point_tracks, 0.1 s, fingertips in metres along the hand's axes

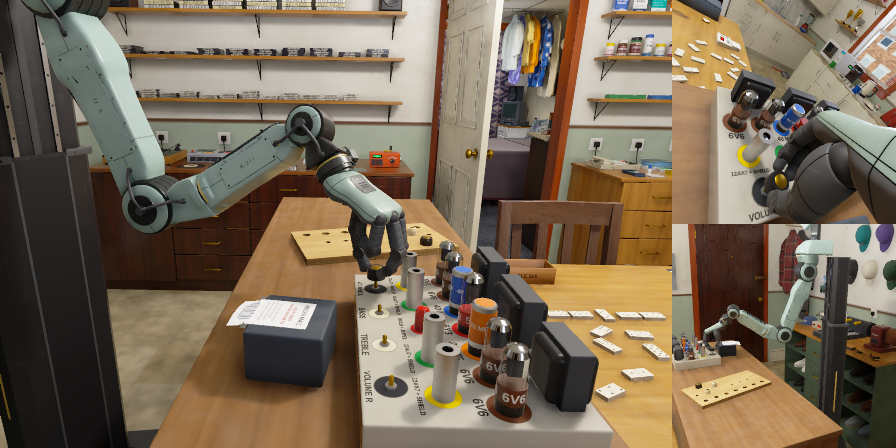R 69 70 768, 3 97 25, 76 14 -63, 23, tips 19 33 149, 30 76 149, 8 74 150, -14 52 67. Base. Camera 388, 1 -96 -29
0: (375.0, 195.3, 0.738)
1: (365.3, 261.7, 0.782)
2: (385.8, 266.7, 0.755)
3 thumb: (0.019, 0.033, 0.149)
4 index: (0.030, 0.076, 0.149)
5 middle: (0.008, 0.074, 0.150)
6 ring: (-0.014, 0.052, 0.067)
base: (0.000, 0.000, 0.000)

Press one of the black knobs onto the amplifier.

0: (375.0, 195.4, 0.739)
1: (368.9, 262.6, 0.778)
2: (382.3, 265.9, 0.760)
3 thumb: (0.020, 0.047, 0.145)
4 index: (0.030, 0.071, 0.148)
5 middle: (0.008, 0.066, 0.147)
